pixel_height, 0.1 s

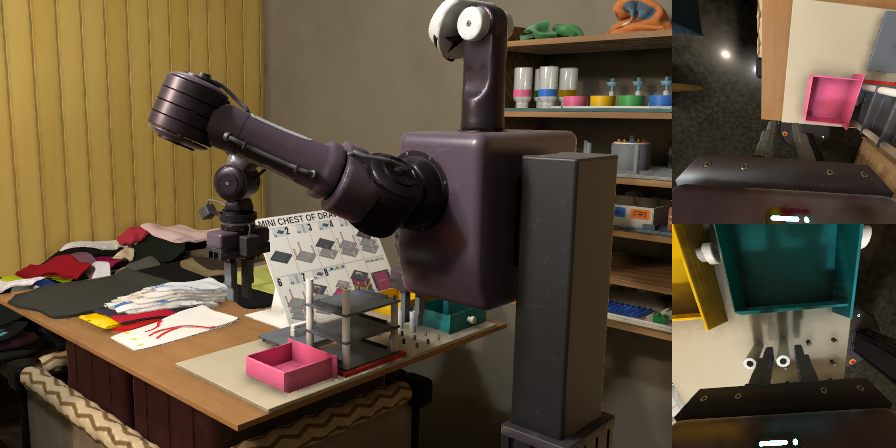R 187 511 1644, 0 100 0, 69 0 -72, 29. L -178 343 1261, 0 100 0, 72 0 70, 22. Base. Camera 554, 0 17 99, 100 0 0

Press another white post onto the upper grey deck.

R411318043500500500471 L238292211500500500500 B500500500
